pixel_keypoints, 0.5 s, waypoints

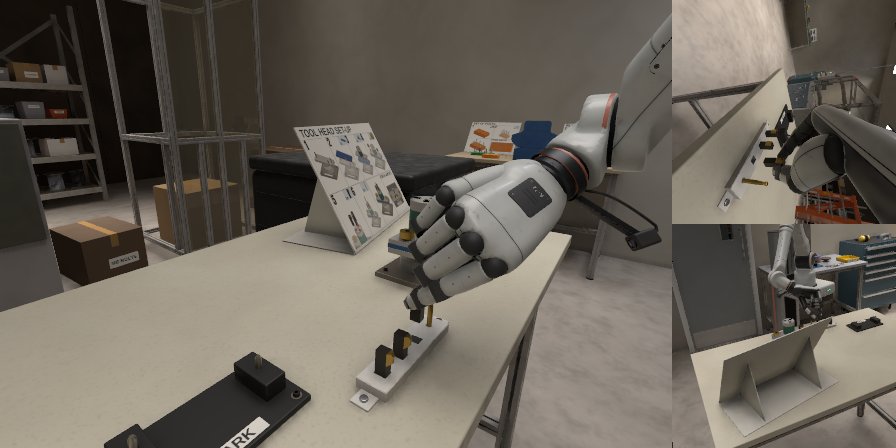R 107 87 444, -57 60 56, -60 17 -79, 0, tips 21 53 176, 23 81 178, 9 64 89, -15 60 80, -31 59 72. Base. Camera 296, 0 -95 -30

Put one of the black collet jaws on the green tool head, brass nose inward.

R656465582581543558581557559t501514495i502487495m500500500r500500500l501500500 B500500500
